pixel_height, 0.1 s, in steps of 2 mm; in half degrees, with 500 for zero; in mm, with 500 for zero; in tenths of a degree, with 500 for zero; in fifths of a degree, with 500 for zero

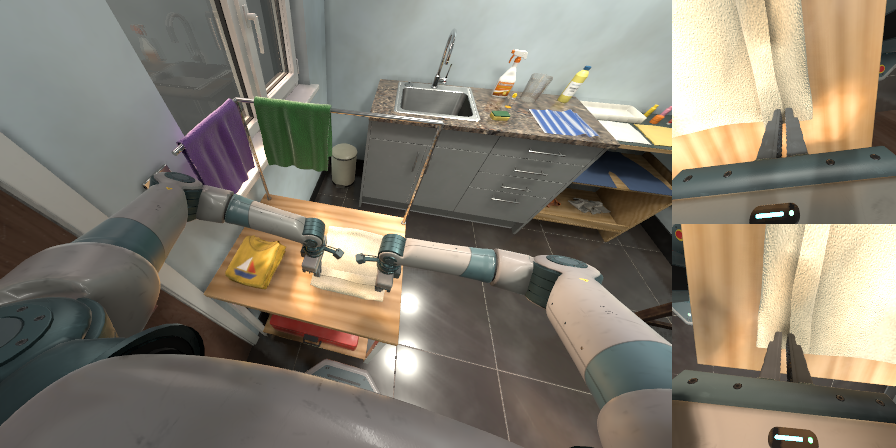R 156 783 320, 0 100 0, 24 -1 97, 9. L -70 784 377, 0 100 0, -25 0 -97, 7. Base. Head 14 52. Camera 1620, 0 79 61, 100 0 0

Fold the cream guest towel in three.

R377287413500500500501 L317273413500500500501 B500500500 E501500
